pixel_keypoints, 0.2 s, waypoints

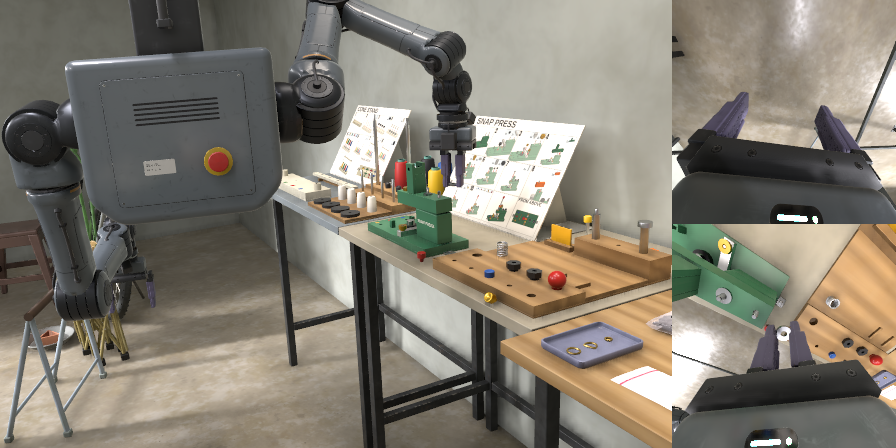R 266 -98 1394, 6 96 26, 91 6 -42, 19. L -538 213 1628, 7 96 26, -98 12 -16, 94. Base. Camera 1268, -7 -96 -26

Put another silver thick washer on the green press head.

R603355521600433517608433524 L290555500275623500319614500 B500500500
